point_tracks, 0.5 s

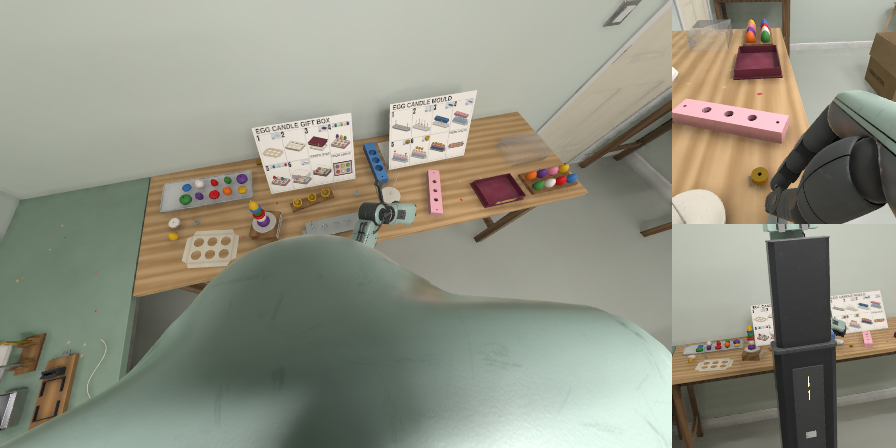R 258 -67 920, 9 -14 99, 99 14 -7, 0, tips 20 48 149, 22 67 150, 8 53 85, -14 49 75. Base. Camera 1714, 0 -44 -90
0: (404.0, 209.0, 0.802)
1: (395.3, 206.3, 0.921)
2: (400.2, 207.0, 0.919)
3: (0.020, 0.048, 0.149)
4: (0.022, 0.067, 0.150)
5: (0.008, 0.053, 0.085)
6: (-0.014, 0.049, 0.075)
base: (0.000, 0.000, 0.000)

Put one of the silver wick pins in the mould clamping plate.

0: (383.1, 214.1, 0.750)
1: (376.0, 211.5, 0.870)
2: (381.2, 212.0, 0.868)
3: (0.020, 0.051, 0.148)
4: (0.023, 0.064, 0.150)
6: (-0.014, 0.049, 0.076)
